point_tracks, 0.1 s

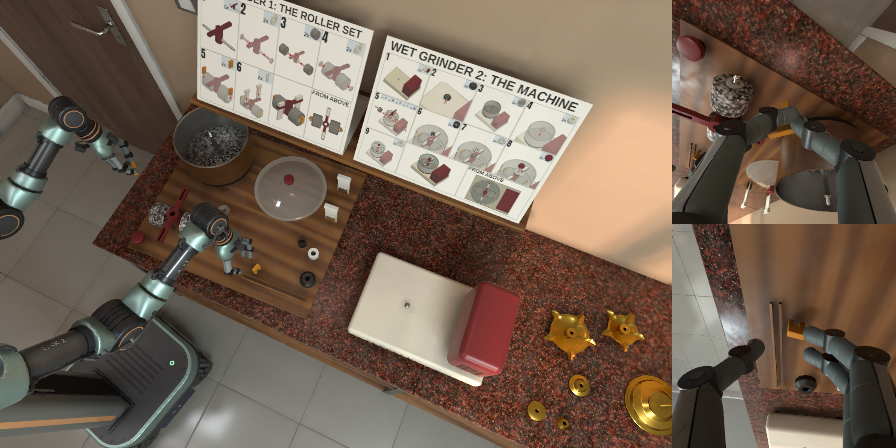R -273 110 1248, 15 51 84, 33 -83 45, 37, tips 0 -28 146, 12 27 147, -12 27 147. L -618 -180 1288, 26 42 87, -8 -89 45, 5, tips 0 14 145, 12 6 141, -12 -21 147. Base. Camera 1300, 0 -38 -92
0: (225.8, 241.1, 1.147)
1: (236.9, 269.5, 1.236)
2: (245.2, 252.3, 1.261)
3: (0.000, -0.028, 0.146)
4: (0.012, 0.027, 0.147)
5: (-0.012, 0.027, 0.147)
10: (100.0, 139.5, 1.184)
11: (129.9, 159.8, 1.294)
12: (128.7, 166.6, 1.282)
13: (0.000, 0.014, 0.145)
14: (0.012, 0.006, 0.141)
15: (-0.012, -0.021, 0.147)
base: (0.000, 0.000, 0.000)

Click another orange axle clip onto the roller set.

0: (226.6, 241.6, 1.147)
1: (237.4, 269.9, 1.236)
2: (245.7, 252.7, 1.262)
10: (100.7, 139.8, 1.183)
11: (130.2, 160.6, 1.292)
12: (129.3, 166.1, 1.283)
13: (0.000, -0.001, 0.138)
14: (0.012, 0.008, 0.139)
15: (-0.012, 0.002, 0.137)
base: (-0.002, 0.007, 0.025)
